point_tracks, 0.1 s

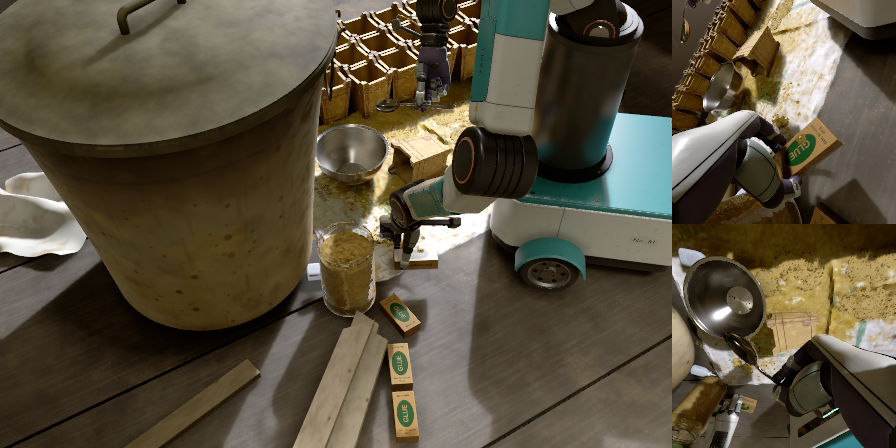R 192 -272 1595, -22 88 -41, 21 46 87, 0, tips 15 41 121, 24 54 121, 6 55 123, -8 29 64, -17 31 56. L 141 68 1487, -8 85 53, 3 53 -85, 36, tips 15 -19 122, 24 -71 123, 6 -71 122, -8 -28 65, -16 -31 57. Camera 1204, -4 -69 -72
0: (427.8, 62.3, 1.645)
1: (418.6, 101.2, 1.587)
2: (419.5, 106.5, 1.604)
3: (0.015, 0.041, 0.121)
4: (0.024, 0.054, 0.121)
5: (0.006, 0.055, 0.123)
6: (-0.008, 0.029, 0.064)
7: (-0.017, 0.031, 0.056)
10: (409.0, 206.4, 1.424)
11: (402.5, 262.5, 1.463)
12: (399.7, 247.5, 1.511)
13: (0.015, -0.019, 0.122)
14: (0.024, -0.071, 0.123)
15: (0.006, -0.071, 0.122)
16: (-0.008, -0.028, 0.065)
17: (-0.016, -0.031, 0.057)

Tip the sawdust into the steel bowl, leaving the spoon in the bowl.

0: (427.7, 62.5, 1.647)
1: (418.5, 101.2, 1.589)
2: (419.3, 106.5, 1.606)
3: (0.016, 0.050, 0.118)
4: (0.023, 0.048, 0.120)
5: (0.006, 0.051, 0.121)
6: (-0.008, 0.029, 0.063)
7: (-0.017, 0.031, 0.057)
10: (398.2, 192.5, 1.463)
11: (394.3, 246.9, 1.503)
12: (391.0, 237.1, 1.539)
13: (0.016, -0.030, 0.119)
14: (0.023, -0.063, 0.122)
15: (0.006, -0.067, 0.121)
16: (-0.008, -0.028, 0.063)
